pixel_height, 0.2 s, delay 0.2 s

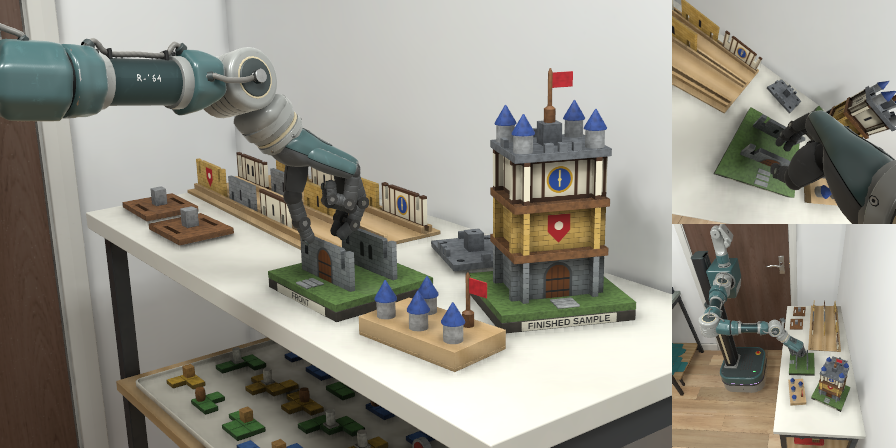R -28 353 1172, 2 100 1, 90 -2 44, 26, tips 15 24 124, 24 65 126, 6 65 125, -10 42 59, -22 41 53. Base. Camera 438, -1 28 96, 100 4 0

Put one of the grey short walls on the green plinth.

R309203103500500500502t500501500i500504499m500503500r500499505l501499505 B500500500
